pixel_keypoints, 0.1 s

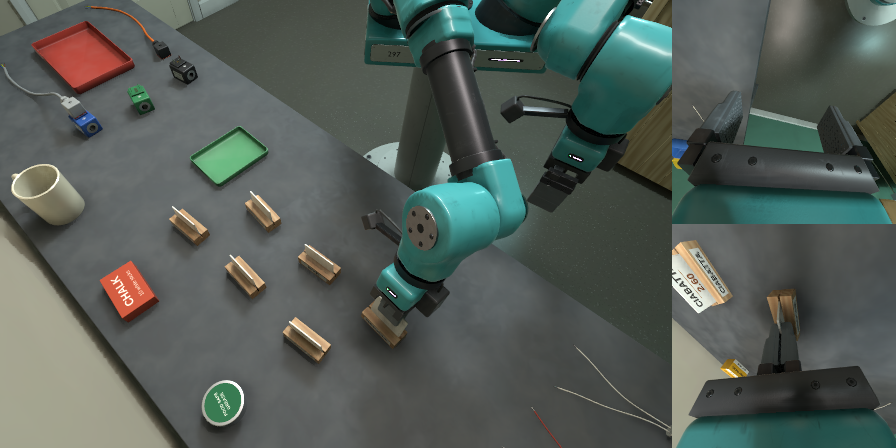R 84 127 579, -23 69 69, 71 -37 60, 1. L 329 -70 589, 0 54 84, 57 -69 44, 94. Camera 1412, 0 -54 -84

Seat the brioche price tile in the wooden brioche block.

R585553497552631504559624499 L762337500
